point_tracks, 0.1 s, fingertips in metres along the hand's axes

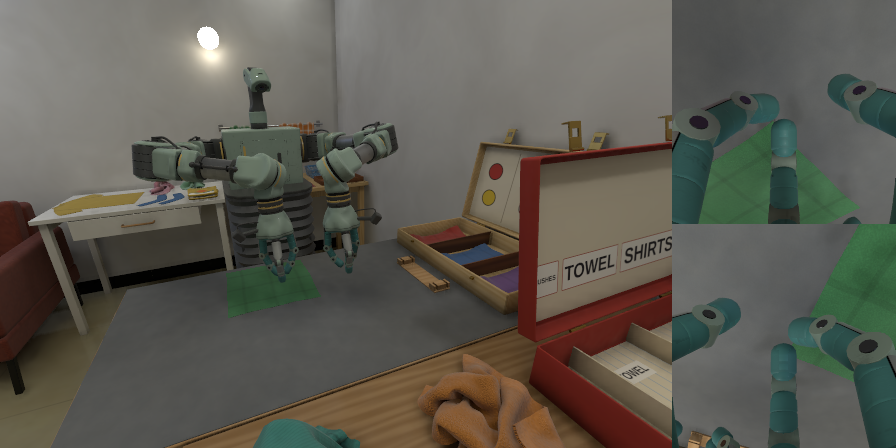R -135 114 760, 11 96 26, -19 -24 95, 26, tips 0 -39 147, 10 6 147, -11 6 147. L 23 97 789, 10 96 26, 19 24 -95, 26, tips 0 40 146, 10 -6 147, -10 -6 147. Base. Camera 484, -3 -94 -34
0: (272.6, 222.5, 0.729)
1: (280.8, 272.7, 0.738)
2: (280.4, 265.6, 0.782)
3 thumb: (0.000, -0.039, 0.147)
4 index: (0.010, 0.006, 0.147)
5 middle: (-0.011, 0.006, 0.147)
10: (339.5, 215.7, 0.758)
11: (346.1, 264.2, 0.767)
12: (342.1, 257.7, 0.811)
13 thumb: (0.000, 0.040, 0.146)
14 index: (0.010, -0.006, 0.147)
15 middle: (-0.010, -0.006, 0.147)
base: (0.000, 0.000, 0.000)

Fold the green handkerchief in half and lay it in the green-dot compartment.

0: (264.3, 223.8, 0.752)
1: (272.1, 272.2, 0.764)
2: (271.7, 265.2, 0.807)
4 index: (0.010, 0.005, 0.147)
5 middle: (-0.010, 0.006, 0.147)
10: (329.2, 216.1, 0.786)
11: (335.4, 262.7, 0.797)
12: (331.6, 256.5, 0.840)
13 thumb: (0.000, 0.039, 0.146)
14 index: (0.010, -0.006, 0.146)
